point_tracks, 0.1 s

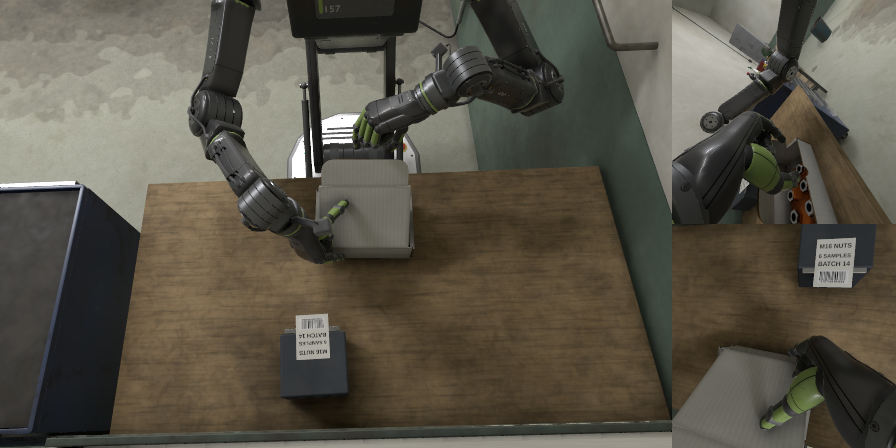R 11 16 903, 61 -27 74, -5 93 38, 70, tips 16 -12 123, 15 103 125, 6 44 74, -10 40 66, -21 39 59. L 74 -153 899, -21 61 76, 98 9 20, 32, tips 15 -14 124, 15 -79 126, 7 -43 74, -10 -40 66, -22 -39 60. Base. Camera 1774, -4 -39 -92
0: (299.9, 250.3, 0.814)
1: (342.0, 209.7, 0.886)
2: (339.5, 251.8, 0.920)
3: (0.016, -0.012, 0.123)
4: (0.015, 0.103, 0.125)
5: (0.006, 0.044, 0.074)
6: (-0.010, 0.040, 0.066)
7: (-0.021, 0.039, 0.059)
10: (391.6, 93.7, 0.808)
11: (385.7, 146.2, 0.904)
12: (360.1, 142.9, 0.894)
13: (0.015, -0.014, 0.124)
14: (0.015, -0.079, 0.126)
15: (0.007, -0.043, 0.074)
16: (-0.010, -0.040, 0.066)
17: (-0.022, -0.039, 0.060)
base: (0.000, 0.000, 0.000)

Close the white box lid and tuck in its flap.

0: (300.1, 250.0, 0.814)
1: (342.0, 209.4, 0.887)
2: (339.5, 251.7, 0.920)
3: (0.015, -0.012, 0.123)
4: (0.015, 0.104, 0.124)
10: (383.5, 92.4, 0.803)
11: (382.7, 138.6, 0.909)
12: (357.5, 140.6, 0.897)
14: (0.015, -0.079, 0.125)
15: (0.007, -0.044, 0.074)
17: (-0.021, -0.039, 0.060)
